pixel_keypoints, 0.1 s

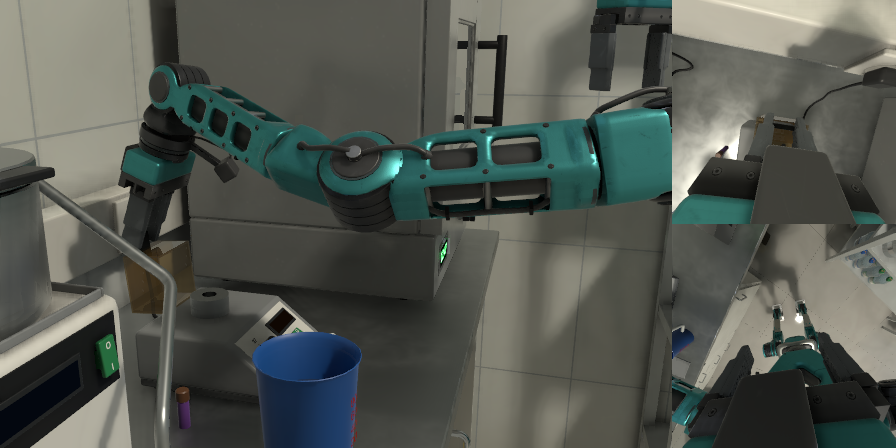R 396 -195 892, 0 97 26, 89 -12 45, 94. L -266 13 897, -34 88 35, 30 -25 92, 29. Camera 433, 0 -97 -26

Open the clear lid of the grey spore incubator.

R798148500 L327393500310510485301516515
